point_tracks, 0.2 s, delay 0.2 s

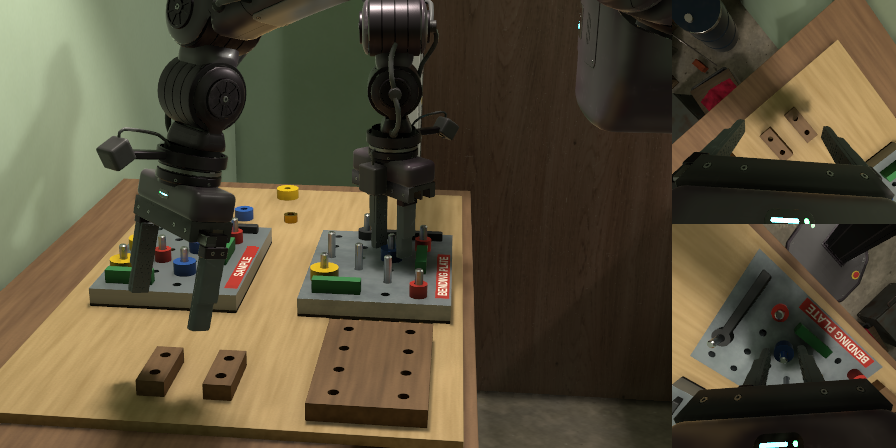R 73 25 1345, 0 94 33, 63 26 -74, 39. L -167 75 1016, -18 97 18, -62 -25 74, 110. Base. Camera 523, 0 -94 -33
0: (392.2, 154.2, 1.305)
1: (376.0, 236.0, 1.366)
2: (405.6, 248.0, 1.323)
10: (186.7, 180.6, 0.995)
11: (136.8, 278.4, 1.064)
12: (201.6, 318.8, 0.968)
base: (0.000, 0.000, 0.000)

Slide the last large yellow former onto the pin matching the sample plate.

0: (382.6, 108.6, 1.313)
1: (366.9, 192.0, 1.374)
2: (396.0, 202.5, 1.331)
10: (187.0, 180.5, 0.994)
11: (137.1, 278.4, 1.064)
12: (202.0, 318.8, 0.967)
